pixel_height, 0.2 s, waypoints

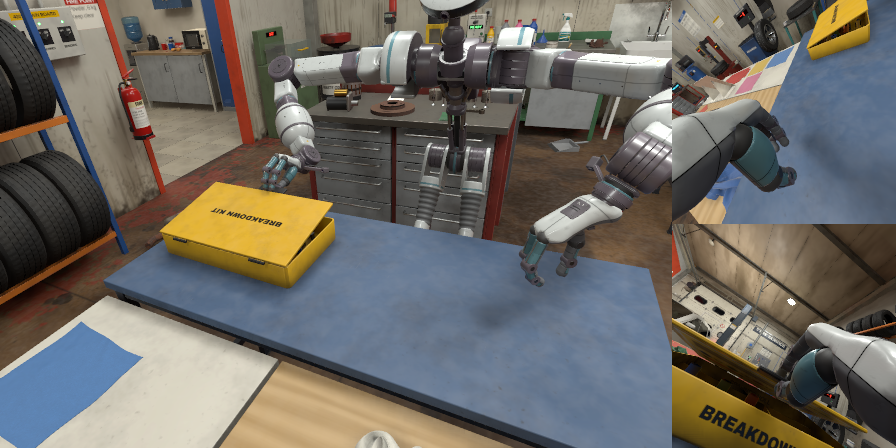R -244 535 1157, -41 46 -79, -21 -89 -41, 5, tips 22 43 153, 30 69 154, 6 69 154. L 392 514 634, 0 100 -1, 98 0 19, 40, tips 21 -28 153, 30 -88 155, 6 -88 155. Base. Camera 668, -4 51 86, 100 7 0

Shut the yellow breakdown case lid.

R273191115497500501495t501509498i500497499m500496499 L548270154500500500499t500500500i500500500m500500500
